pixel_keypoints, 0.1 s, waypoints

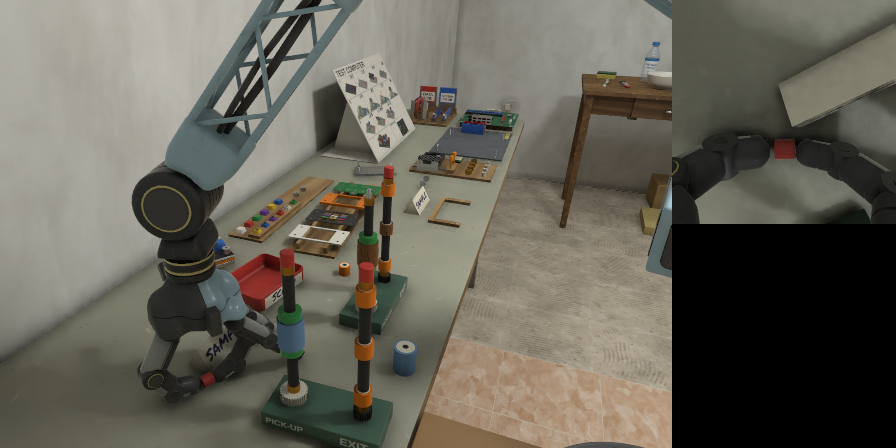R -177 217 690, 0 90 43, 81 -25 53, 20, tips 0 -24 158, 30 125 157, 0 20 160, -30 125 157. Camera 499, 0 -90 -43

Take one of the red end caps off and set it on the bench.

R361626500360742503383728497t500503500i500499500m500495500r500500500
